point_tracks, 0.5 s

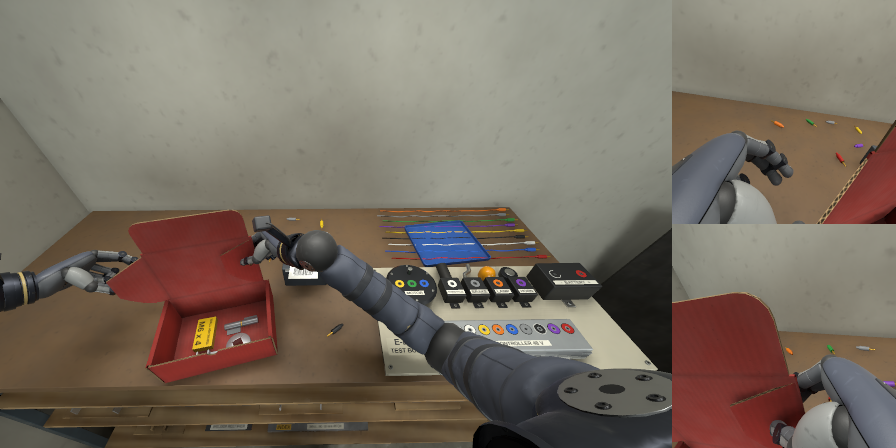R -207 81 584, -75 57 33, -17 -66 74, 1, tips 16 42 122, 22 58 124, 8 58 124, -10 43 56, -22 42 51. L -451 117 561, 77 38 51, 17 65 -74, 43, tips 14 -18 124, 23 -76 125, 6 -77 126, -10 -40 67, -22 -39 59. Base. Head -22 40. Camera 1429, 0 -77 -64
0: (280.0, 229.3, 0.544)
1: (243.8, 262.2, 0.577)
2: (244.6, 255.2, 0.592)
3: (0.016, 0.042, 0.122)
4: (0.022, 0.058, 0.124)
5: (0.008, 0.058, 0.124)
6: (-0.010, 0.043, 0.056)
7: (-0.022, 0.042, 0.051)
10: (56.5, 259.6, 0.500)
11: (122.6, 288.5, 0.538)
12: (135.0, 265.3, 0.585)
13: (0.014, -0.018, 0.124)
14: (0.023, -0.076, 0.125)
15: (0.006, -0.077, 0.126)
16: (-0.010, -0.040, 0.067)
17: (-0.022, -0.039, 0.059)
base: (0.000, 0.000, 0.000)
head: (-0.385, 0.698)

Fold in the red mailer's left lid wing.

0: (279.2, 232.3, 0.551)
1: (243.8, 265.0, 0.584)
2: (244.6, 258.5, 0.598)
3: (0.015, 0.064, 0.112)
4: (0.021, 0.044, 0.118)
5: (0.005, 0.044, 0.117)
7: (-0.021, 0.042, 0.052)
10: (76.1, 262.2, 0.489)
11: (142.0, 291.9, 0.525)
12: (153.5, 267.3, 0.573)
13: (0.015, -0.017, 0.125)
14: (0.023, -0.077, 0.125)
16: (-0.010, -0.040, 0.066)
17: (-0.021, -0.039, 0.059)
